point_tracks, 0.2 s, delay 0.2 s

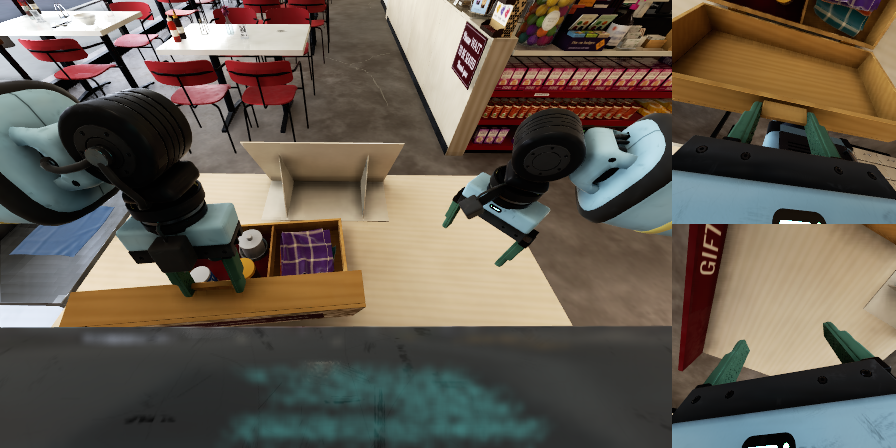R 267 30 475, 0 62 78, -63 -61 48, 104. L -173 85 348, 2 78 62, 100 -7 5, 60. Base. Head 0 52. Camera 626, 0 -62 -78
0: (506.9, 194.2, 0.381)
1: (503.9, 260.3, 0.445)
2: (445.6, 219.2, 0.505)
10: (176.8, 215.5, 0.273)
11: (241.4, 280.9, 0.350)
12: (183.9, 285.6, 0.346)
base: (0.000, 0.000, 0.000)
head: (-0.002, 0.899)

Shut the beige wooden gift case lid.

0: (506.7, 194.3, 0.381)
1: (503.7, 260.4, 0.445)
2: (445.5, 219.3, 0.505)
10: (177.9, 204.5, 0.279)
11: (239.4, 270.9, 0.356)
12: (187.1, 275.2, 0.352)
head: (-0.004, 0.899)
